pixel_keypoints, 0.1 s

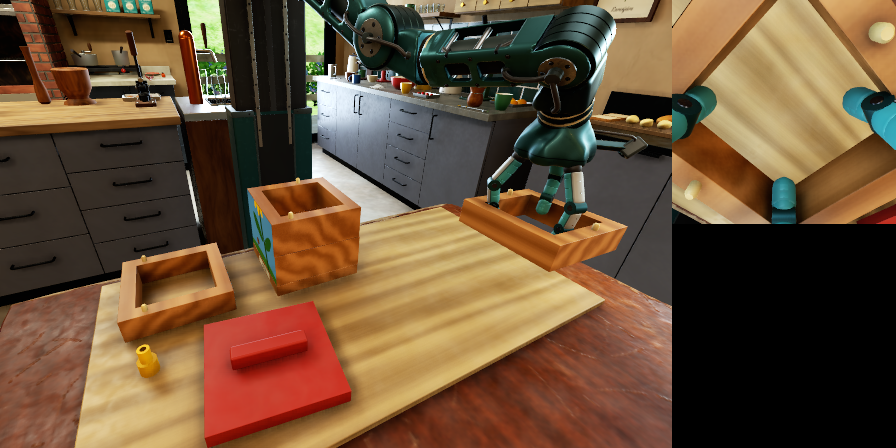R 304 -11 515, -2 88 48, -74 31 -60, 89, tips 0 -58 152, 46 26 156, -42 24 156. Base. Camera 400, 3 -88 -48

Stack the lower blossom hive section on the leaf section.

R723350478714448513672493441t500462489i547527479m447531479 B500500500
